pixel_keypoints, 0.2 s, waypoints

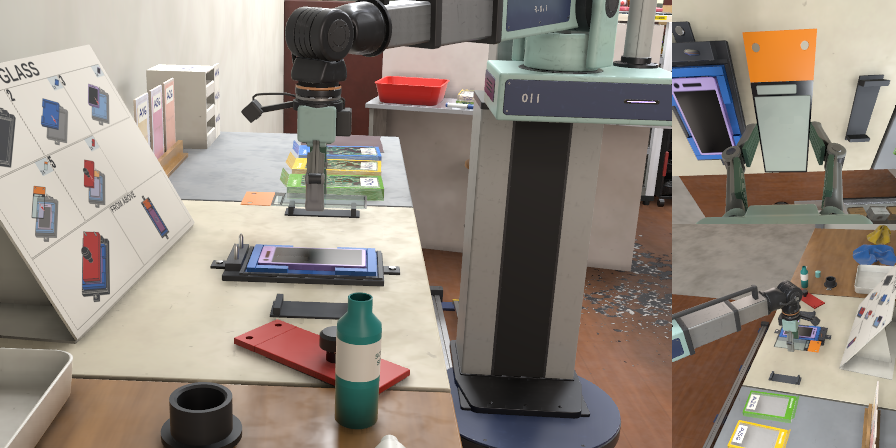R -28 -40 1196, -3 95 30, 3 -30 95, 63. Camera 381, 2 -96 -29

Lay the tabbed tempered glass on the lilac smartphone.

R478345444474489445477465445
